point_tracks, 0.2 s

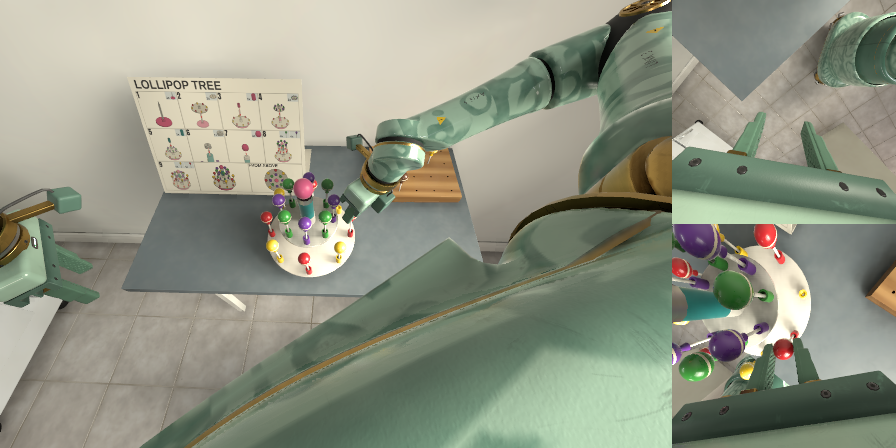R 37 -23 583, -29 46 84, 68 -52 52, 25. L -396 89 417, 0 50 86, 57 71 -42, 48. Base. Head -33 60. Camera 638, 0 -51 -86
0: (374.8, 179.9, 0.482)
1: (345.3, 217.7, 0.571)
2: (358.6, 207.5, 0.595)
10: (-1.3, 247.2, 0.313)
11: (86.4, 297.7, 0.403)
12: (78.9, 263.1, 0.431)
base: (0.000, 0.000, 0.000)
head: (-0.583, 1.040)

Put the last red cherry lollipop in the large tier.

0: (375.5, 183.0, 0.487)
1: (349.4, 216.7, 0.583)
2: (355.3, 212.1, 0.593)
10: (-1.3, 247.1, 0.314)
11: (86.3, 297.7, 0.403)
12: (78.8, 263.1, 0.431)
head: (-0.580, 1.041)
